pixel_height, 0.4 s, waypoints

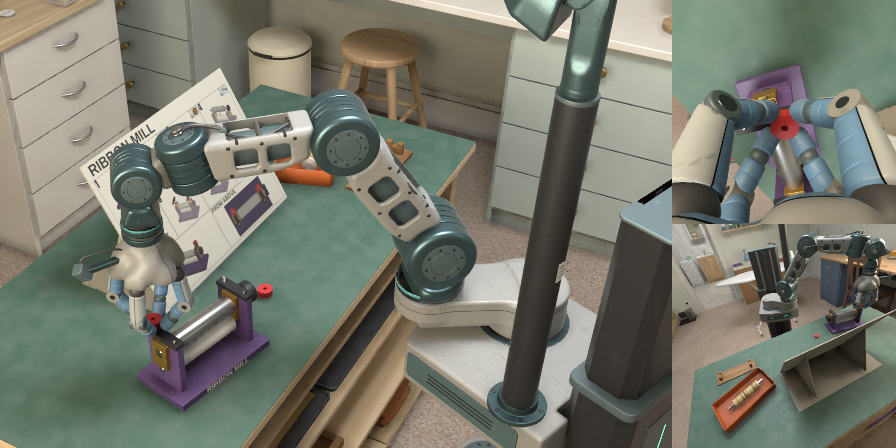R -260 953 1054, 0 100 0, 17 0 99, 20, tips 0 -20 157, 21 0 156, 0 20 157, -19 0 157. Base. Camera 1090, 1 59 81, 100 -2 0

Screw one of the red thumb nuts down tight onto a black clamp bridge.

R152318136500606500485t500511495i484500492m500481490r516500491 B500500500
